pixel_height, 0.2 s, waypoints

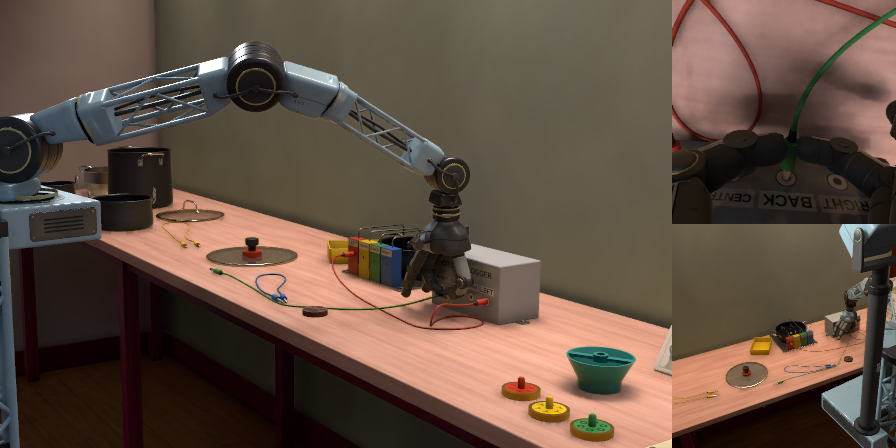R 244 517 2073, 2 100 6, -61 -3 79, 6, tips 0 -10 157, 30 97 176, 0 20 159, -30 94 176. Camera 559, 0 17 99, 100 0 0

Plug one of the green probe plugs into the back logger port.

R445295043500500500498t500499500i500500500m500499500r500500500
